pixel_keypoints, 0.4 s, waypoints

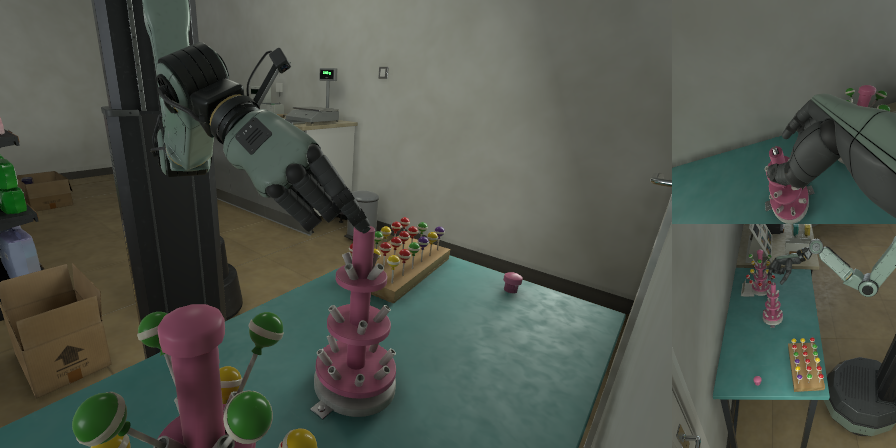R 15 -16 473, 65 64 41, 28 30 -91, 33, tips 19 19 149, 19 91 150, 8 51 85, -14 50 75. Base. Camera 418, 3 -94 -35

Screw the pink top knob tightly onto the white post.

R513352620544456612570464622t500500500i500503500m499502505r500498505
